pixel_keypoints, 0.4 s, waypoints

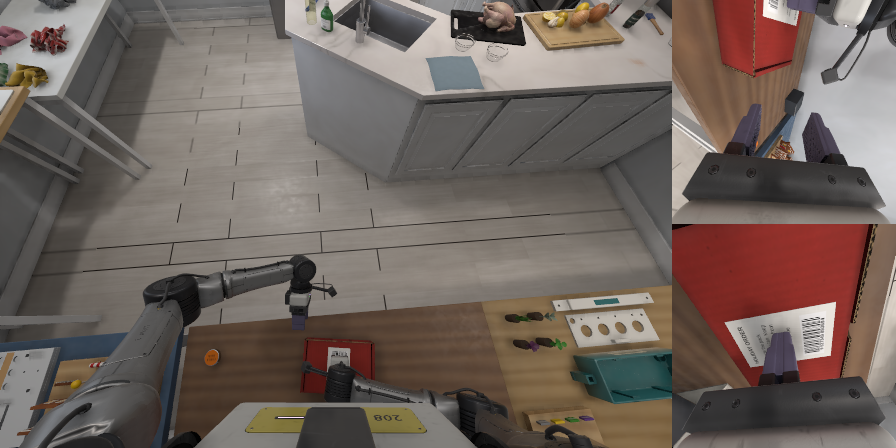R 9 477 739, 0 36 93, 5 -93 36, 0. L -114 309 720, -4 99 12, -3 11 -99, 53. Base. Head 0 69. Camera 956, 0 -36 -93

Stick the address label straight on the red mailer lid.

R503705518503698515503689515 L455591464451661455458626511 B500500500
